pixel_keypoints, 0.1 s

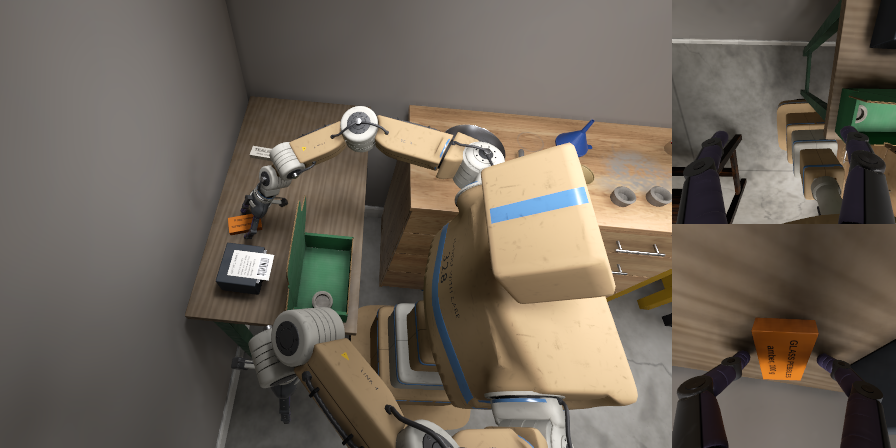R -283 -5 1125, -51 52 69, 23 85 -47, 78, tips 0 -48 146, 0 47 147. L -91 301 712, -3 49 87, 3 -87 49, 126, tips 0 75 146, 0 -74 147. Base. Camera 1856, 3 -49 -87

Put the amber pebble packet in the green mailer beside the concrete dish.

R423464500408479498411515502t500506500i500495500 L448712500457669500450787500 B500500500
